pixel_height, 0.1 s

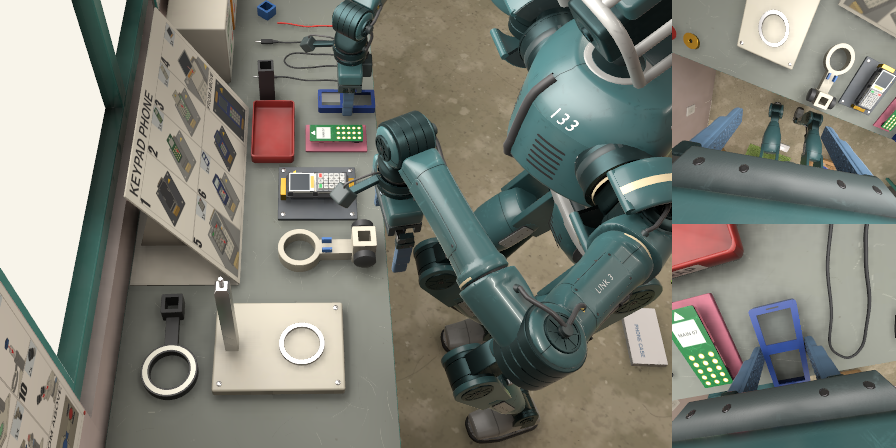R 62 1161 1114, -1 100 0, -3 0 100, 57. L 113 939 632, 0 100 0, -18 0 98, 110. Base. Camera 1177, 3 82 56, 100 -3 0

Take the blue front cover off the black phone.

R346098015500500500507 L389230237 B500500500
